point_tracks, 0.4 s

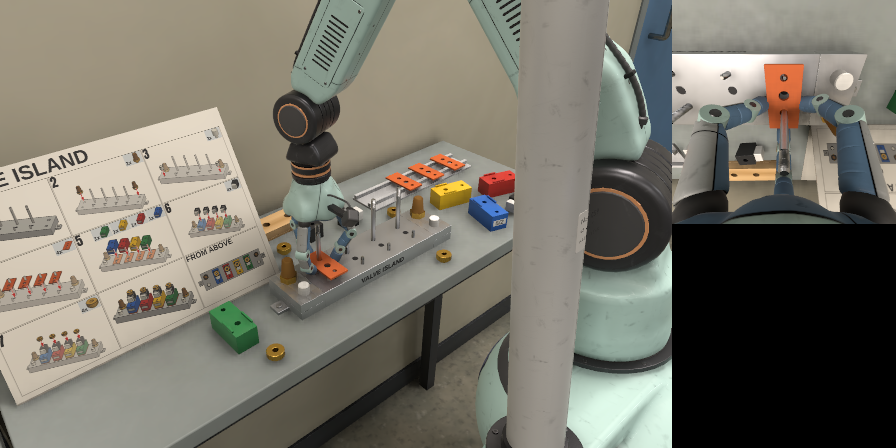R -30 55 916, 4 85 53, -99 12 -11, 38, tips 0 -27 146, 24 13 146, -23 13 146. Base. Camera 586, -3 -84 -54
0: (312.0, 192.4, 0.853)
1: (334.0, 253.9, 0.920)
2: (299.4, 258.3, 0.913)
3: (0.000, -0.027, 0.146)
4: (0.024, 0.013, 0.146)
5: (-0.023, 0.013, 0.146)
base: (0.000, 0.000, 0.000)

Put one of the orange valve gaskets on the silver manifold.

0: (312.0, 194.9, 0.855)
1: (329.4, 256.5, 0.921)
2: (303.9, 259.8, 0.916)
3: (0.000, -0.023, 0.145)
4: (0.020, 0.009, 0.145)
5: (-0.021, 0.011, 0.146)
